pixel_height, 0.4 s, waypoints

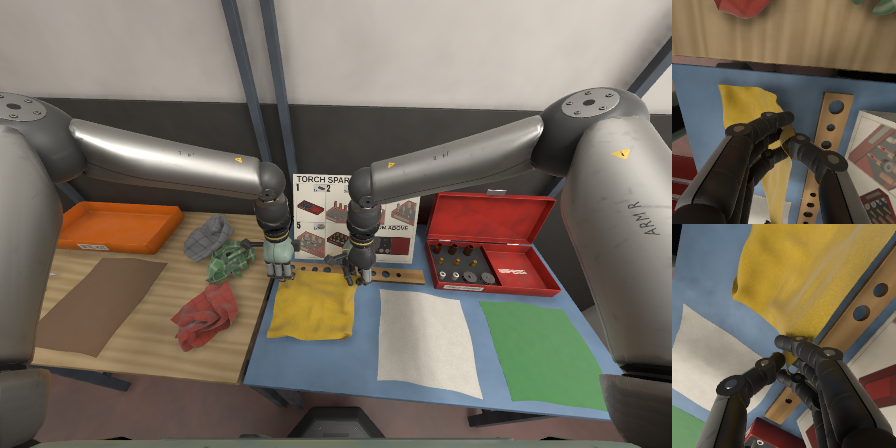R 61 560 337, 0 99 -11, -50 10 86, 0, tips 0 -7 145, 23 -1 145, 0 9 150, -23 -4 145. L -148 560 354, -2 99 -11, 7 11 99, 0, tips 0 5 145, 23 2 144, 0 -9 149, -23 1 144. Base. Head 0 45. Camera 671, 0 71 70, 100 0 0

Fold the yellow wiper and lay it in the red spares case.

R356275099502500500500t500509495i500501500m500486494r500500500 L286270099502500500500t500489494i500501500m500513495r500501499 B500500500
